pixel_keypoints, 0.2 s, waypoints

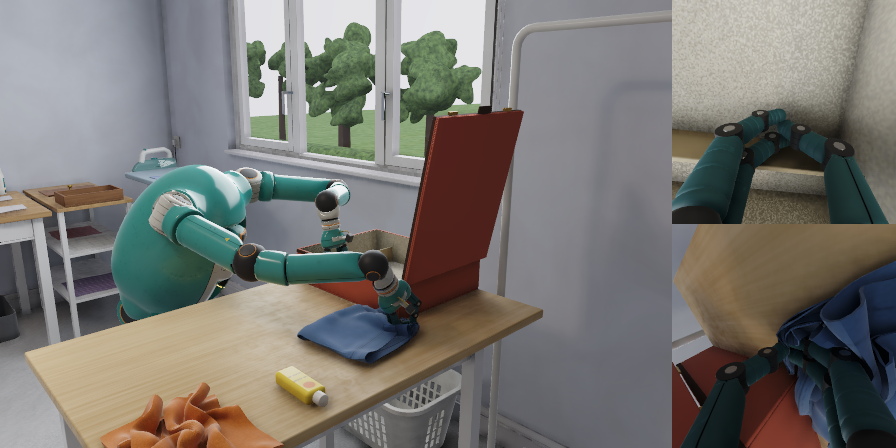R 195 249 1439, 46 65 60, -72 67 -17, 0, tips 0 -3 144, 12 10 145, -12 12 149. L 9 159 1777, 16 98 11, -71 19 -68, 0, tips 0 1 141, 12 -6 146, -12 8 140. Base. Camera 624, -1 -97 -25

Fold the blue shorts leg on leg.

R557604491580641490574649490t500523485i500484492m500472485 L494518506497574504503571508t500504503i500501500m500486507 B500500500
